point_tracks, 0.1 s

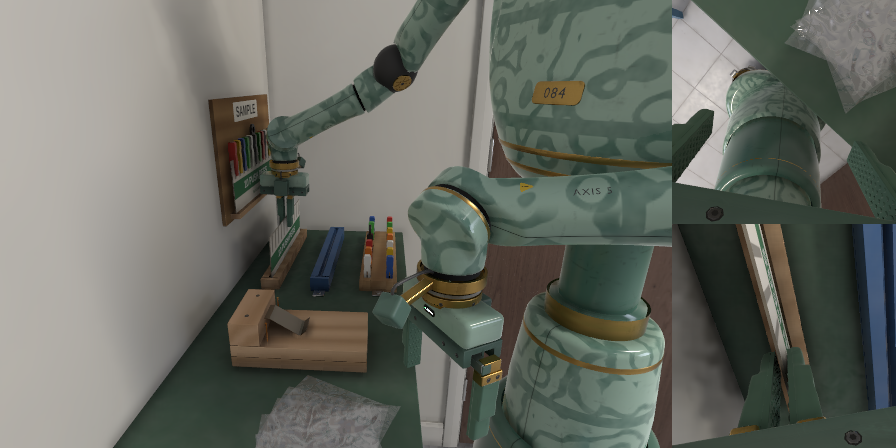R -124 -7 1003, -1 94 34, 99 5 -11, 8. L 121 187 461, 2 94 33, -39 -30 87, 110. Base. Camera 1245, -2 -94 -33
0: (283.7, 172.8, 0.961)
1: (279.8, 219.8, 1.004)
2: (290.8, 220.4, 1.001)
10: (448.4, 293.2, 0.421)
11: (409.3, 353.1, 0.518)
12: (480.2, 428.2, 0.404)
base: (0.000, 0.000, 0.000)

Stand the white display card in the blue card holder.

0: (283.6, 173.0, 0.961)
1: (281.2, 220.1, 1.004)
2: (289.1, 220.5, 1.001)
10: (448.4, 293.3, 0.421)
11: (409.2, 353.1, 0.518)
12: (480.2, 428.2, 0.404)
base: (0.000, 0.000, 0.001)
